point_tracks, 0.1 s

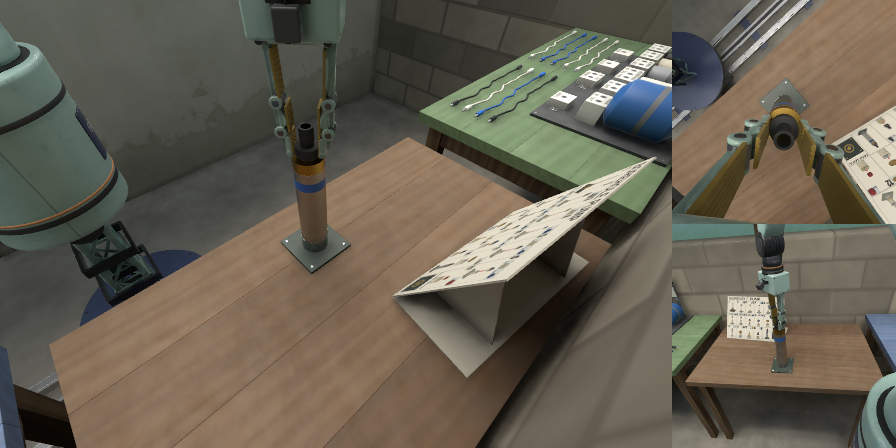R -50 -143 531, 0 67 74, 99 8 -8, 42. Camera 584, 0 -67 -74
0: (299.9, 65.7, 0.442)
1: (288.2, 138.2, 0.533)
2: (323.8, 140.4, 0.529)

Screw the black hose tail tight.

0: (299.7, 65.7, 0.442)
1: (292.5, 135.5, 0.539)
2: (319.5, 143.2, 0.523)
